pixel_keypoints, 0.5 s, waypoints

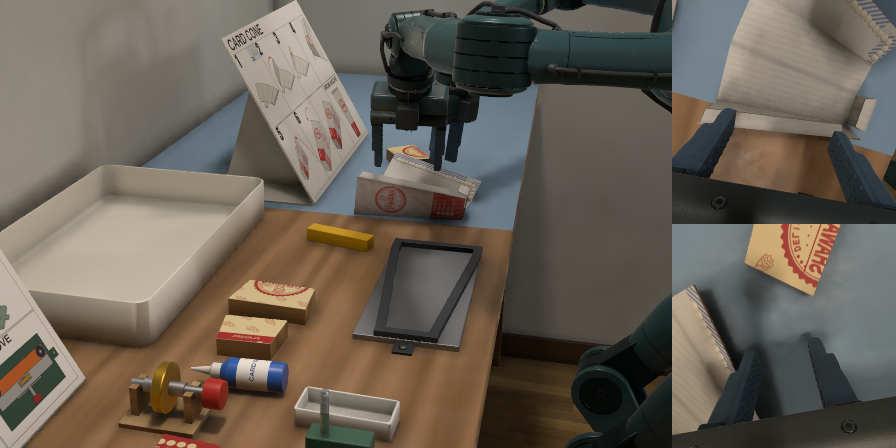R 188 -116 1618, -10 91 40, 63 -25 73, 41. L 111 -100 1420, 2 80 59, 99 8 -14, 80. Base. Camera 1317, 1 -93 -37

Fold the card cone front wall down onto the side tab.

R616301500 L568372505600475505535468505 B500500500
